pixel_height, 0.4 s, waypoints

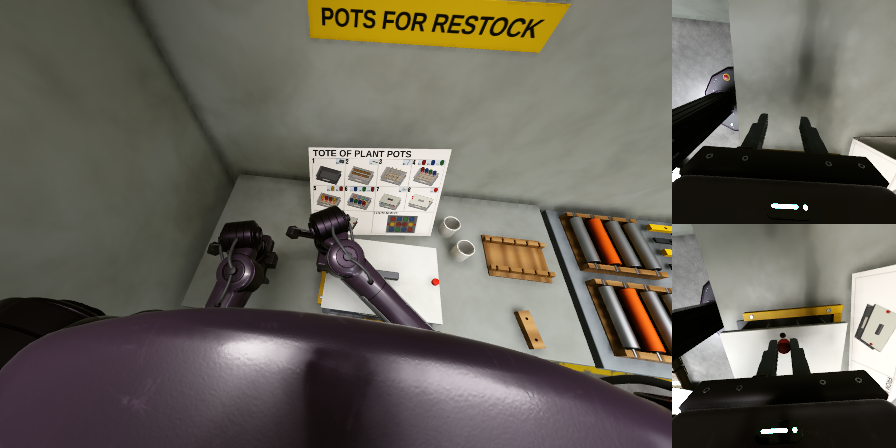R -14 623 239, 0 100 0, 13 0 99, 17. L -192 642 221, 0 100 0, 13 0 99, 45. Base. Camera 753, 0 86 50, 100 0 0

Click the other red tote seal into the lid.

R330262127500500500483 L267270111 B500500500
